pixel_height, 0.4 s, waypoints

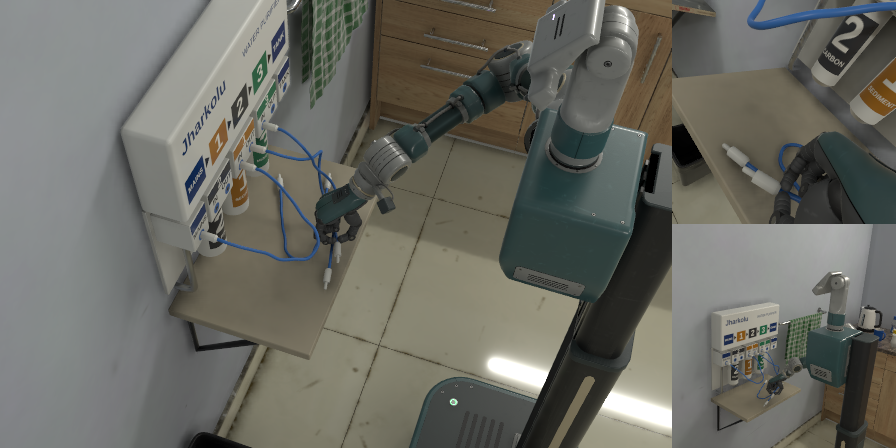R 9 1404 1015, 2 99 -17, -99 0 -13, 0, tips 18 37 106, 19 52 108, 6 44 66, -9 40 59, -21 40 53. Camera 1436, 1 80 60, 100 -1 0

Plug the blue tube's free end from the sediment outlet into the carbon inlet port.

R340245041494511496501t503523485i505481485m500501497r499502498l500502498
